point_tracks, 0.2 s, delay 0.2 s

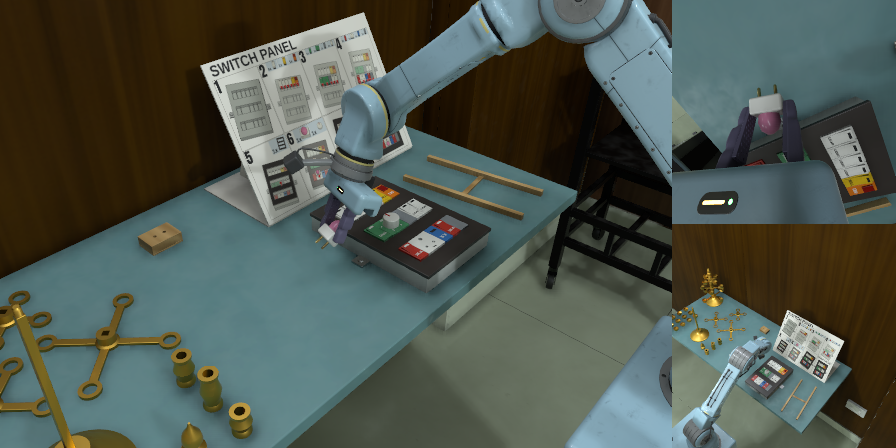R -12 -1 1012, -35 87 34, -48 -48 73, 32. Camera 1475, 0 -82 -57
0: (354.7, 154.1, 0.971)
1: (335.7, 230.7, 0.993)
2: (320.1, 214.8, 1.032)

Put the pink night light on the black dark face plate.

0: (379.4, 143.2, 0.942)
1: (375.6, 218.5, 0.992)
2: (374.2, 204.3, 1.026)
